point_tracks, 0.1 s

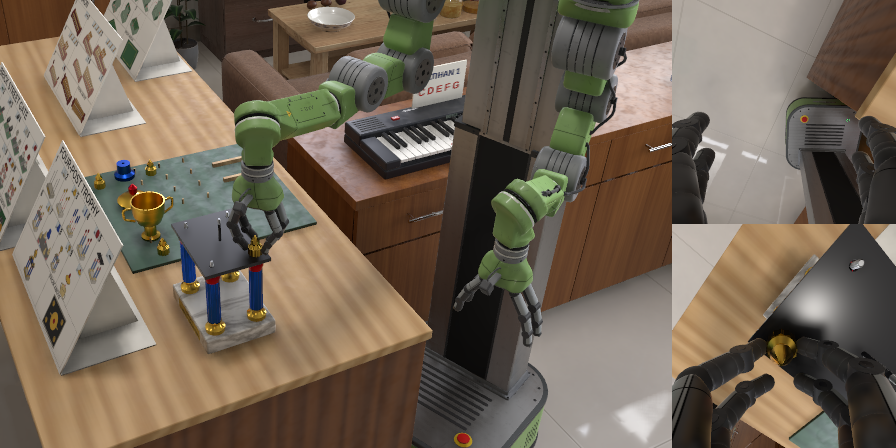R -152 32 1645, -5 82 57, -95 -21 23, 24, tips 18 -21 147, 18 18 147, -18 16 147, -18 -17 146. L 303 175 1589, -4 81 58, -78 -39 49, 126, tips 18 74 147, 18 -74 147, -18 -74 147, -18 74 147. Base. Camera 1956, 4 -82 -58
0: (256.7, 187.3, 1.577)
1: (267.5, 241.9, 1.640)
2: (246.7, 237.0, 1.650)
3: (0.018, -0.021, 0.147)
4: (0.018, 0.018, 0.147)
5: (-0.018, 0.016, 0.147)
6: (-0.018, -0.017, 0.146)
10: (506.3, 266.1, 1.519)
11: (463.1, 299.3, 1.625)
12: (530.9, 333.8, 1.553)
13: (0.018, 0.074, 0.147)
14: (0.018, -0.074, 0.147)
15: (-0.018, -0.074, 0.147)
16: (-0.018, 0.074, 0.147)
base: (0.000, 0.000, 0.000)

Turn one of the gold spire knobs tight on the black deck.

0: (256.7, 187.6, 1.577)
1: (263.3, 241.2, 1.642)
2: (251.0, 238.3, 1.648)
3: (0.018, -0.006, 0.142)
4: (0.018, 0.000, 0.139)
5: (-0.018, 0.000, 0.140)
6: (-0.018, -0.001, 0.139)
10: (506.3, 266.2, 1.519)
11: (463.0, 299.5, 1.625)
12: (530.9, 333.9, 1.553)
